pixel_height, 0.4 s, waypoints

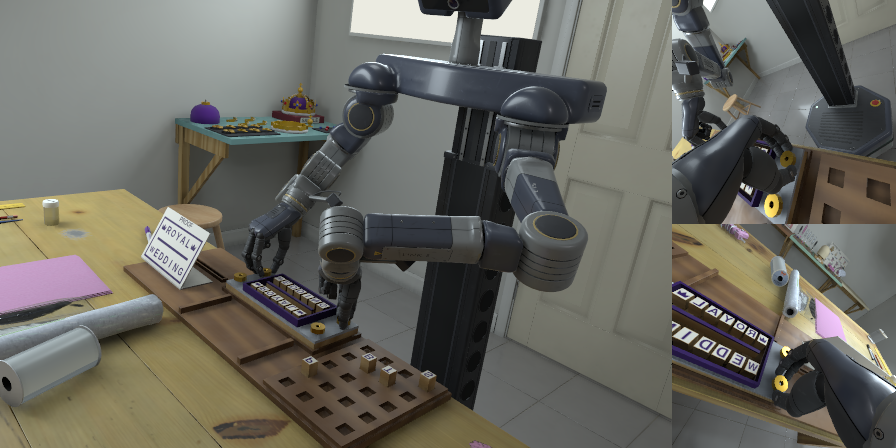R -97 478 1097, -4 100 -5, -82 -7 -57, 20, tips 14 30 124, 24 64 125, 6 66 125, -10 41 57, -22 40 52. L 65 478 913, 0 100 6, -11 6 -99, 20, tips 16 -30 124, 24 -65 125, 6 -65 125, -10 -41 57, -22 -41 52. Base. Camera 530, 3 32 95, 99 -10 0

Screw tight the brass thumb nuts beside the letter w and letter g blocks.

R266267051502510500505t500499500i500503500m500503500r500500500l500499500 L344316051499509500504t500501500i500498500m500497500r500500501l500501501 B500500500
